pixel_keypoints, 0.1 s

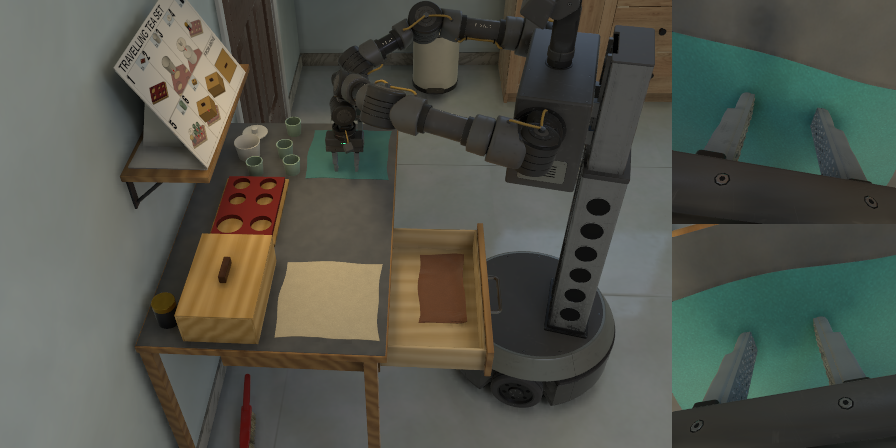R 47 -284 2226, 6 73 68, 99 2 -11, 50. L 32 -174 2109, 6 73 68, -99 -2 11, 50. Base. Camera 2083, -6 -73 -68

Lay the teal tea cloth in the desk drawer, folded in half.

R512321501503368501524368501 L507366501498414501521415501 B500500500
